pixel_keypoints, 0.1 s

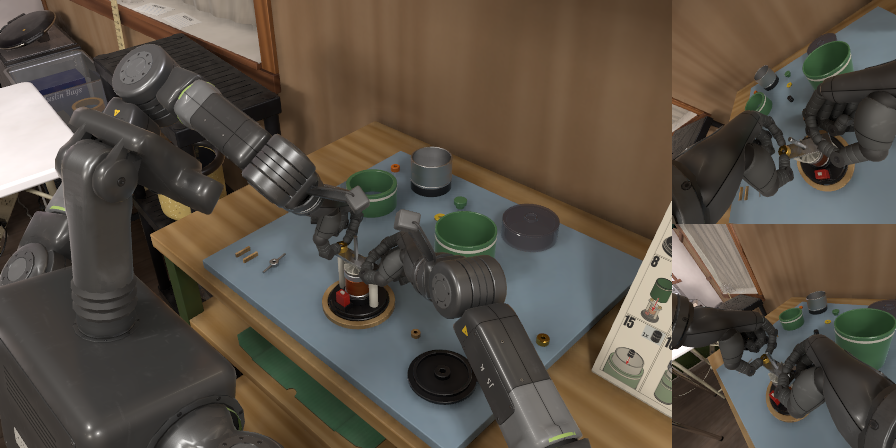R 40 65 997, -73 32 60, 35 -58 74, 0, tips 19 40 105, 19 53 105, 7 44 65, -10 42 59, -22 40 53. L 6 39 1030, 6 81 59, -50 53 -68, 4, tips 16 -35 106, 19 -62 109, 7 -44 70, -10 -41 63, -21 -40 56. Base. Camera 745, -6 -81 -59

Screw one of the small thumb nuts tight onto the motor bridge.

R594534505524579502529564506t498500500i499501502m500500500r500500501l501500501 L498439501500544502506533499t497490497i503510496m500500500r500500500l500500499 B500500500
